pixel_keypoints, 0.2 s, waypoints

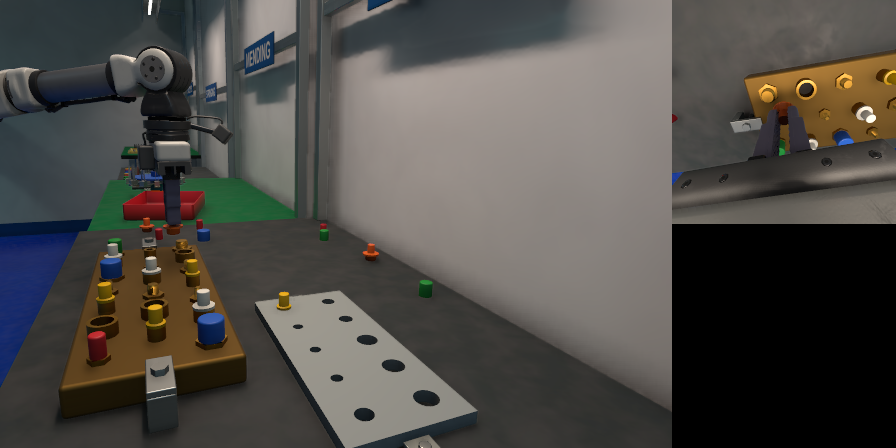R -266 -14 715, -3 97 23, 46 22 -86, 12. Base. Camera 256, 3 -97 -23

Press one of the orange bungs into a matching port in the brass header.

R343384465347496459348501472 B500500500
